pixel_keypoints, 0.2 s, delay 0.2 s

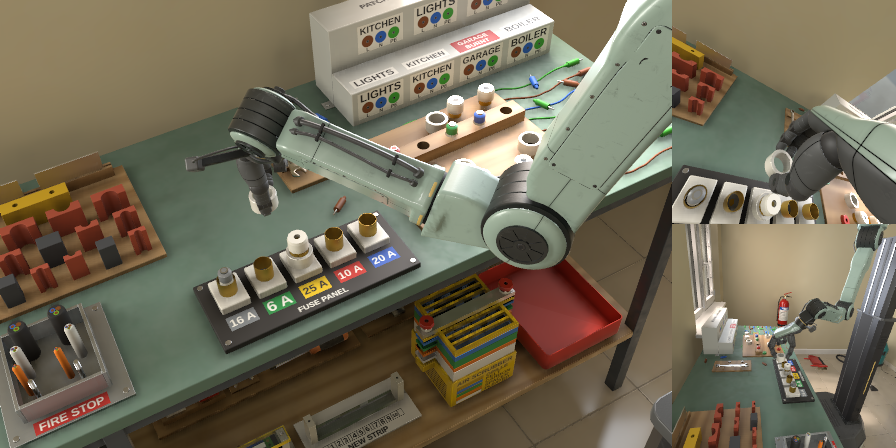R -115 -49 1203, 7 69 72, -18 -70 69, 37, tips 19 28 149, 30 83 150, 8 84 150, -14 52 67. Base. Camera 975, -6 -70 -71

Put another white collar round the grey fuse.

R371425460389526467380500458t501511498i499494499m500495498r500500500
